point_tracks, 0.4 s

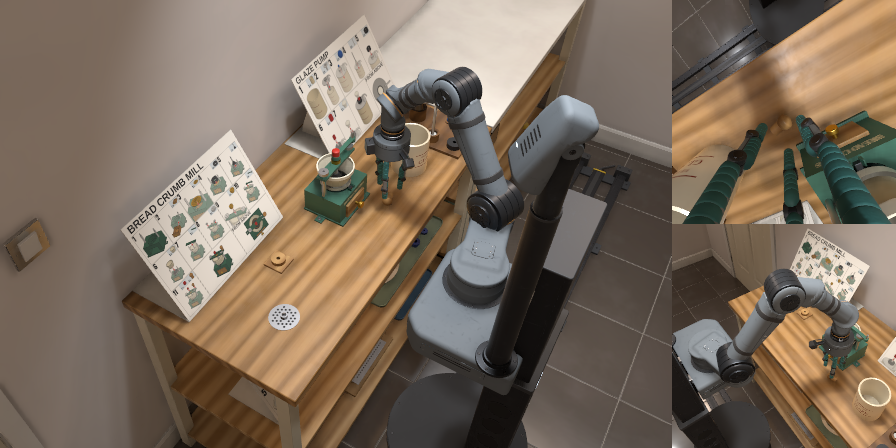R 150 -108 1931, 0 67 74, -33 70 -63, 52. Base. Camera 1423, 0 -67 -74
0: (389.6, 154.1, 1.841)
1: (390.8, 177.0, 1.953)
2: (383.7, 193.8, 1.908)
base: (0.000, 0.000, 0.000)

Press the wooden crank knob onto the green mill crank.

0: (389.4, 155.5, 1.845)
1: (390.5, 178.2, 1.957)
2: (383.3, 195.0, 1.911)
